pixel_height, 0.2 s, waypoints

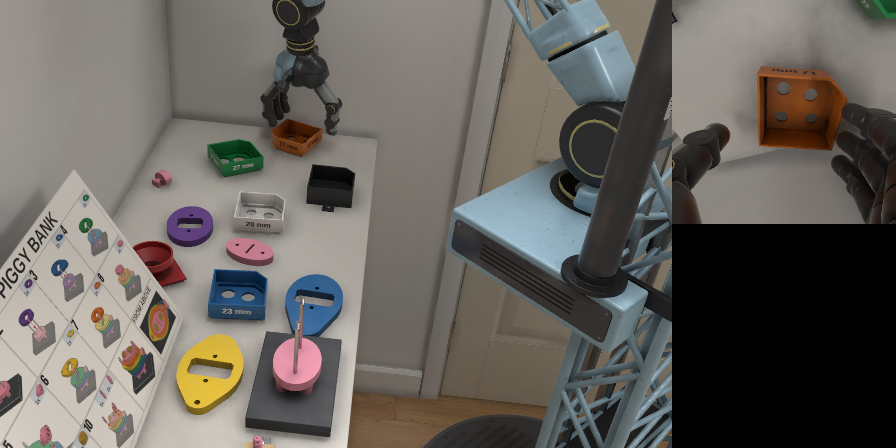R -16 799 1588, 8 99 14, -90 1 44, 108, tips 0 -67 176, 30 64 178, 0 64 178, -30 64 178. Camera 866, 4 56 83, 100 -7 0

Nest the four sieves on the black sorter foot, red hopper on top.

R301130035501500500495t500505499i500499500m500499500r500495500
